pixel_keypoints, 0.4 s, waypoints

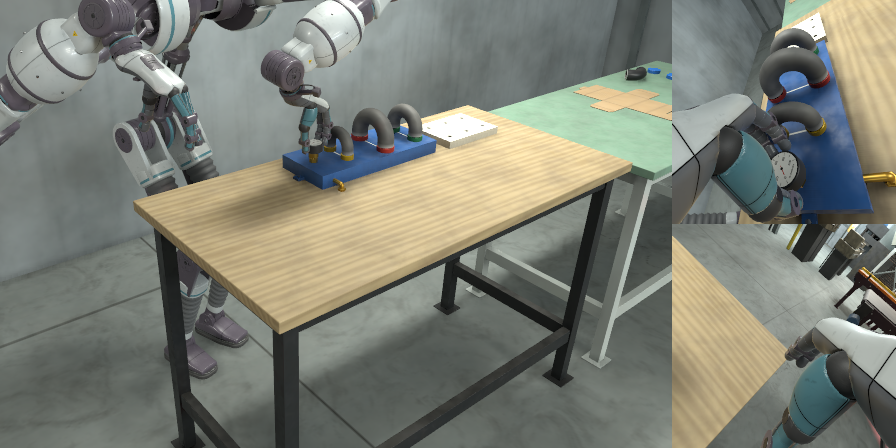R -346 -191 1393, -2 88 48, 84 28 -47, 119, tips 21 -14 152, 30 130 154, 6 130 155. L -61 -223 1846, -2 88 47, -49 39 -78, 57, tips 21 -20 153, 34 -97 155, 9 -97 155. Base. Camera 1640, 2 -88 -48

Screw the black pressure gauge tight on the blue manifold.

R327276500t500500500 L477315500478385500476371501t500500500i500501500m500500500 B499500500
